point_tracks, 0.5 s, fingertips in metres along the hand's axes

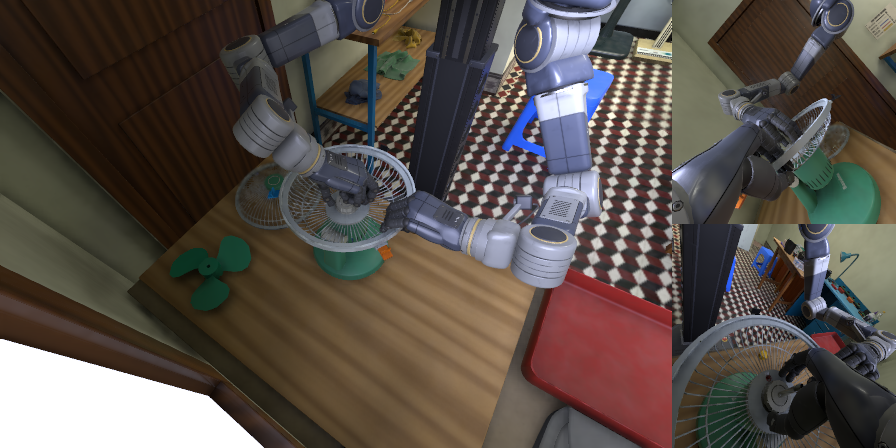R 23 -52 630, 9 57 82, 99 -13 -2, 51, tips 15 14 124, 23 80 125, 7 80 126, -10 40 66, -21 39 60. L 116 -4 586, -48 21 85, 67 71 20, 0, tips 14 -37 124, 20 -49 124, 5 -51 124, -13 -51 123, -28 -63 109. Base. Camera 686, -8 -57 -82
0: (342.5, 153.4, 0.532)
1: (329.0, 199.9, 0.631)
2: (363.8, 195.4, 0.630)
3 thumb: (0.015, 0.014, 0.124)
4 index: (0.023, 0.080, 0.125)
5 middle: (0.007, 0.080, 0.126)
6 ring: (-0.010, 0.040, 0.066)
7 little: (-0.021, 0.039, 0.060)
10: (445.7, 204.0, 0.483)
11: (399.5, 224.5, 0.588)
12: (392.8, 216.9, 0.584)
13 thumb: (0.014, -0.037, 0.124)
14 index: (0.020, -0.049, 0.124)
15 middle: (0.005, -0.051, 0.124)
16 ring: (-0.013, -0.051, 0.123)
17 little: (-0.028, -0.063, 0.109)
base: (0.000, 0.000, 0.000)

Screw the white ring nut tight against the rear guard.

0: (342.1, 153.4, 0.532)
1: (332.8, 199.8, 0.630)
2: (358.9, 195.5, 0.631)
3 thumb: (0.015, 0.022, 0.124)
4 index: (0.023, 0.073, 0.125)
5 middle: (0.007, 0.073, 0.126)
10: (446.3, 203.9, 0.483)
11: (399.7, 224.5, 0.587)
12: (393.0, 216.9, 0.583)
13 thumb: (0.016, -0.067, 0.109)
14 index: (0.019, -0.034, 0.116)
15 middle: (0.005, -0.050, 0.124)
16 ring: (-0.012, -0.045, 0.120)
17 little: (-0.028, -0.061, 0.109)
